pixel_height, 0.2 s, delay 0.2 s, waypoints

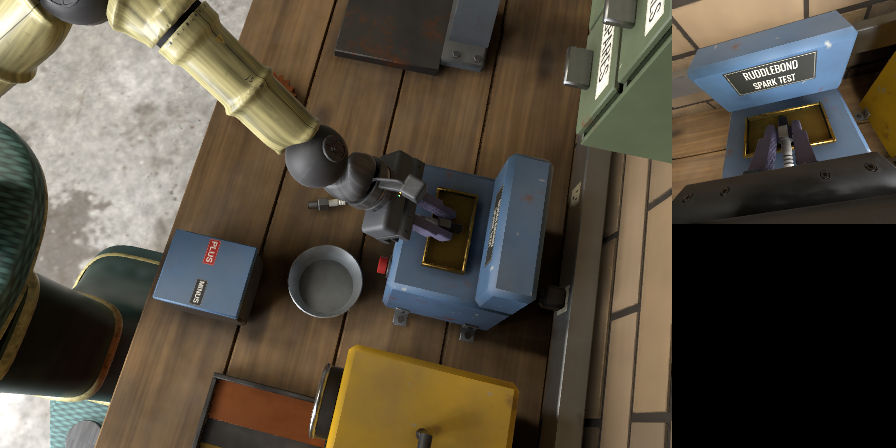R 139 765 260, 77 61 -18, -23 0 -97, 22. Camera 938, -1 95 32, 100 2 0

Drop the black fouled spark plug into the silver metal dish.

R402226205502499510479
